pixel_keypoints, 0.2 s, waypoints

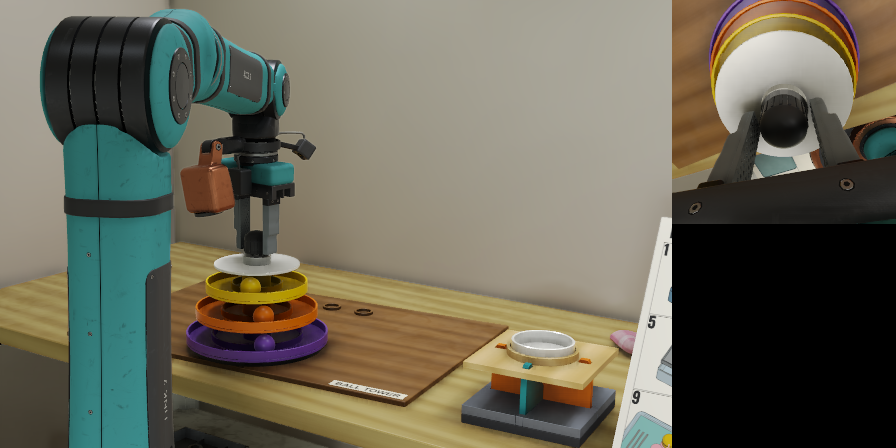R -116 27 1533, -1 98 20, 75 14 -65, 44. Camera 507, 1 -98 -21

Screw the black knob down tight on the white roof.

R420404500402522496440530505
